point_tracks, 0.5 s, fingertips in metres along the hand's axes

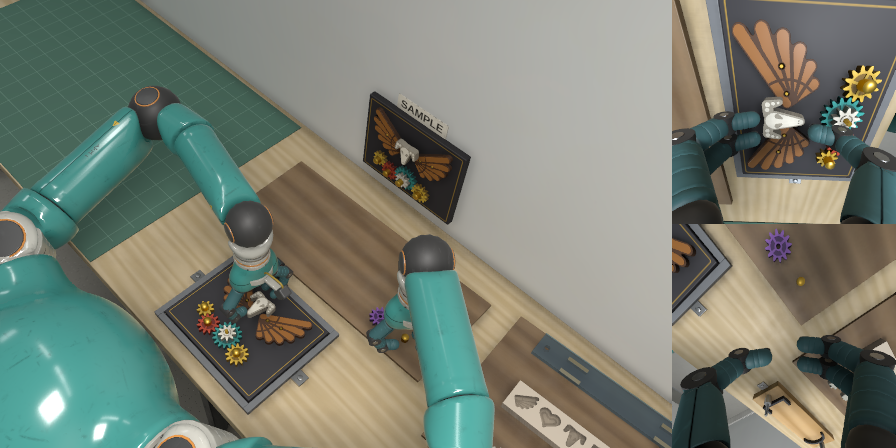R 112 196 1056, -4 62 78, 98 -13 15, 24, tips 0 -20 129, 12 20 131, -12 21 131. L -143 143 1184, -4 61 79, -71 54 -45, 47, tips 0 33 131, 12 -31 132, -12 -32 131. Base. Camera 1074, 4 -61 -79
0: (414.4, 305.3, 0.963)
1: (391.3, 346.6, 1.053)
2: (417.5, 342.3, 1.060)
3 thumb: (0.000, -0.020, 0.129)
4 index: (0.012, 0.020, 0.131)
5 middle: (-0.012, 0.021, 0.131)
10: (252.1, 264.9, 1.089)
11: (241.4, 312.9, 1.169)
12: (270.0, 290.9, 1.199)
13 thumb: (0.000, 0.033, 0.131)
14 index: (0.012, -0.031, 0.132)
15 middle: (-0.012, -0.032, 0.131)
base: (0.000, 0.000, 0.000)

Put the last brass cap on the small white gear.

0: (414.2, 292.0, 1.063)
1: (394.6, 331.1, 1.154)
2: (416.7, 326.1, 1.161)
4 index: (0.012, 0.017, 0.130)
5 middle: (-0.012, 0.017, 0.130)
10: (223.4, 208.8, 1.086)
11: (215.3, 262.7, 1.164)
12: (242.8, 238.8, 1.199)
13 thumb: (0.000, 0.034, 0.131)
14 index: (0.012, -0.033, 0.132)
15 middle: (-0.012, -0.032, 0.132)
